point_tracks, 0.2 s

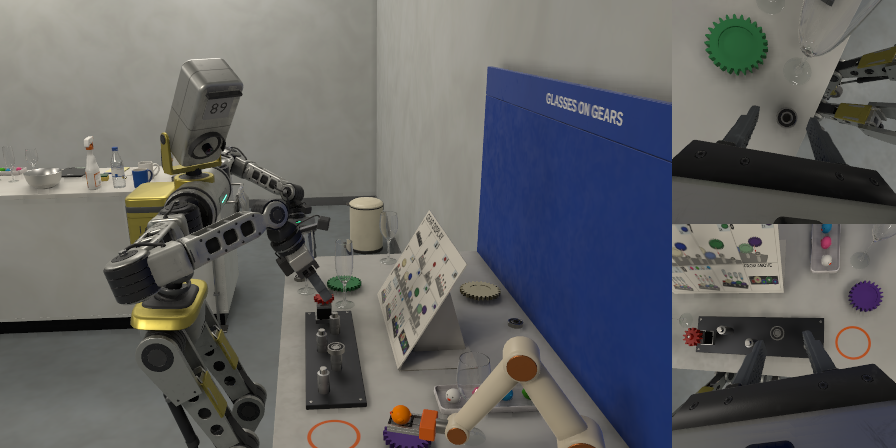R -31 141 1299, 50 77 40, 29 29 -91, 52. L -108 102 1923, 16 97 -17, -96 11 -27, 67. Base. Camera 769, -2 -95 -31
0: (291.4, 246.2, 1.251)
1: (316.4, 281.8, 1.332)
2: (325.2, 294.8, 1.266)
10: (295.5, 218.5, 1.944)
11: (288.0, 256.7, 1.911)
12: (314.3, 253.2, 1.935)
base: (0.000, 0.000, 0.000)

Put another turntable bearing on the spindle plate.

0: (291.7, 245.9, 1.251)
1: (316.6, 281.6, 1.332)
2: (325.4, 294.5, 1.266)
10: (292.7, 220.5, 1.953)
11: (284.8, 258.3, 1.919)
12: (311.1, 255.2, 1.941)
